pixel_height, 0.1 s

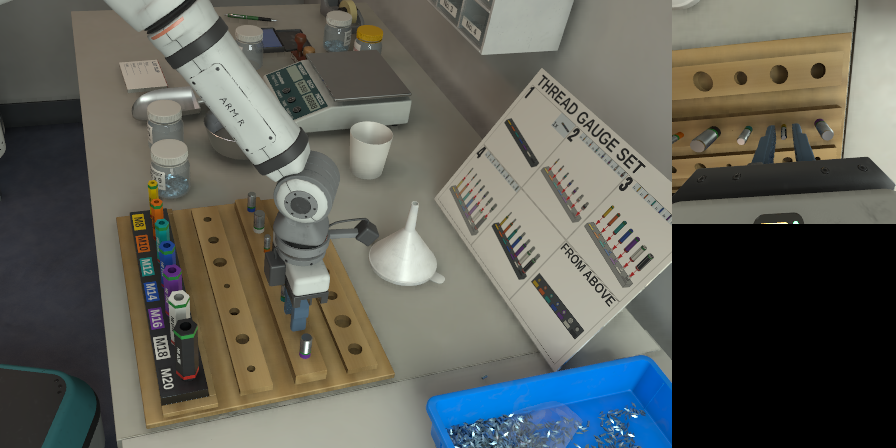R 17 728 683, 0 100 0, 31 0 -95, 23. Base. Camera 782, 7 63 77, 99 -10 0

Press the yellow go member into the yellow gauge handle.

R294313054500500500479 B500500500
